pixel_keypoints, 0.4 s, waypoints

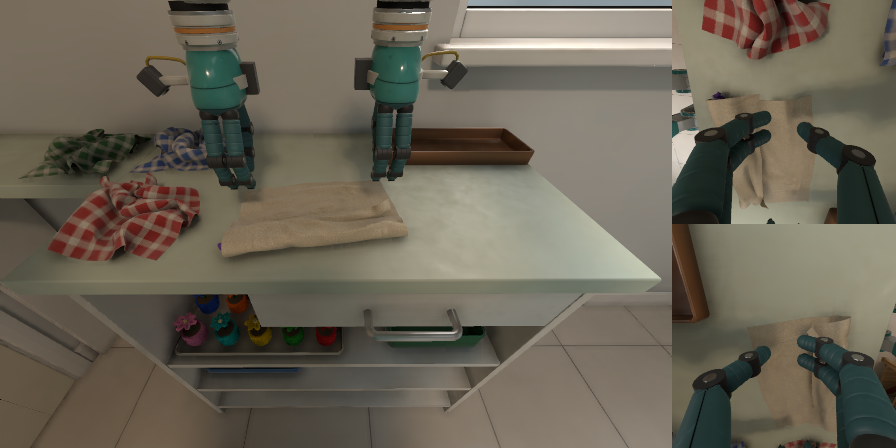R 68 -91 376, 0 74 67, 5 67 -74, 29, tips 0 -23 145, 12 22 146, -12 22 146. L -132 -77 362, 0 75 66, -5 -66 75, 28, tips 0 23 145, 12 -22 146, -12 -22 147. Base. Head 0 42. Camera 1049, 0 -74 -67

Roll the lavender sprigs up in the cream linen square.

R557265509540391512547417505t500500500i500501500m500500500 L384274507413402511405429503t500500500i500500500m500499500
